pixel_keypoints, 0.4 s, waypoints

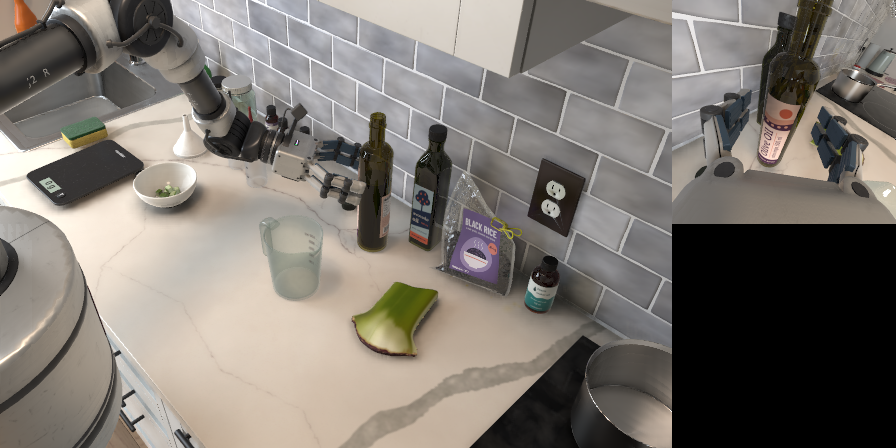R 45 -90 1132, 95 30 4, -17 63 -76, 95. Camera 1738, 0 -77 -64

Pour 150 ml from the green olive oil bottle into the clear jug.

R480406501543418488539454515
